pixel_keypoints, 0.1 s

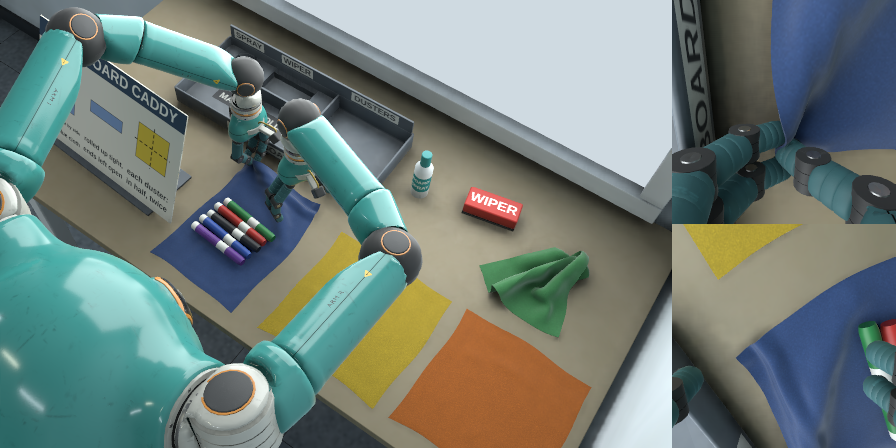R -64 -48 1419, -1 53 85, -87 41 -27, 100, tips 0 -59 146, 12 58 147, -12 58 146. L -180 -138 1534, -5 56 83, -60 64 -47, 0, tips 0 3 145, 12 -5 148, -12 -1 146. Base. Camera 1264, 3 -53 -85

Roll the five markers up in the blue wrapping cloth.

R458409490489452488429481492t500500500i500500500m500500500 L411343500t500474483i500523487m500519489 B500500500
